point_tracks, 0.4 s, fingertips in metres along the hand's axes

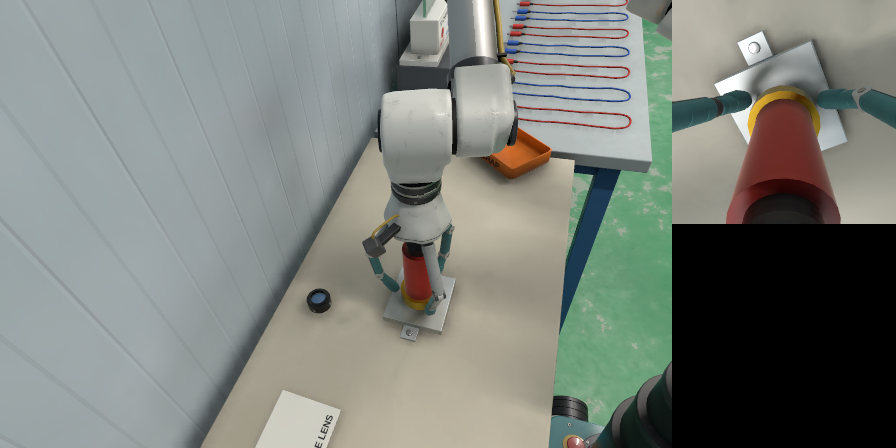R 127 99 697, 15 69 70, -25 -66 71, 61, tips 0 -37 199, 32 18 199, -32 19 199. Camera 614, -15 -69 -71
0: (416.8, 234.7, 0.613)
1: (429.2, 309.3, 0.669)
2: (409.1, 268.4, 0.726)
3 thumb: (0.000, -0.037, 0.199)
4 index: (0.032, 0.018, 0.199)
5 middle: (-0.032, 0.019, 0.199)

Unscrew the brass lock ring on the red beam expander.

0: (416.9, 234.6, 0.613)
1: (428.0, 302.6, 0.677)
2: (409.8, 274.1, 0.718)
3 thumb: (0.000, -0.030, 0.199)
4 index: (0.028, 0.016, 0.200)
5 middle: (-0.028, 0.016, 0.200)
